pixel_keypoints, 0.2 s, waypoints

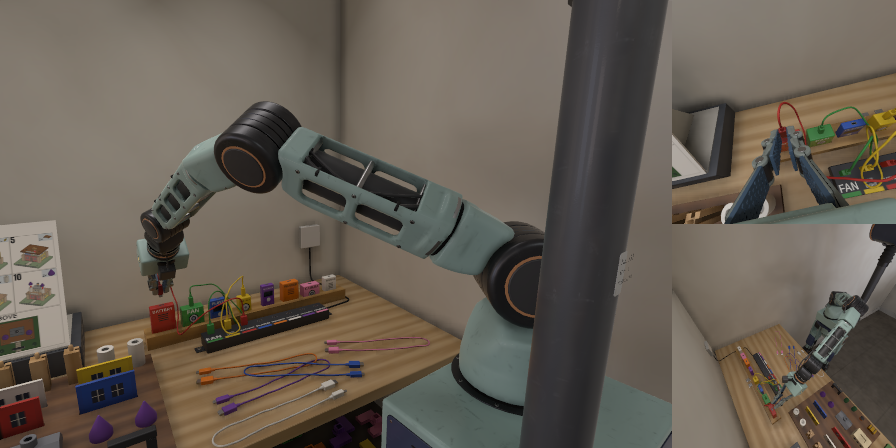R -434 154 949, -37 57 73, 83 -14 53, 12. Camera 518, 0 -98 -22

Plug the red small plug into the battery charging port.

R328562512322597515330595508
